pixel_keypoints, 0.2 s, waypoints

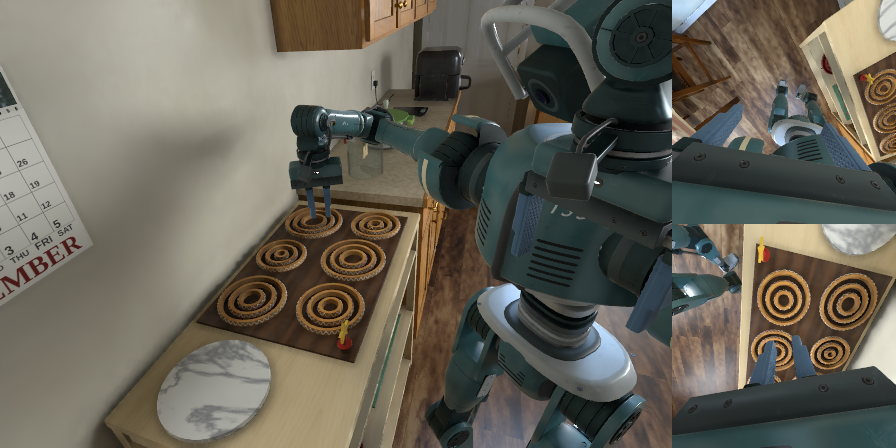R -36 -29 849, 8 85 53, -99 11 -2, 23. L 228 49 352, 7 84 53, -43 -45 78, 110. Base. Camera 715, -7 -85 -53

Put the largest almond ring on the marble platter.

R479409544493478536477477548 L777398500
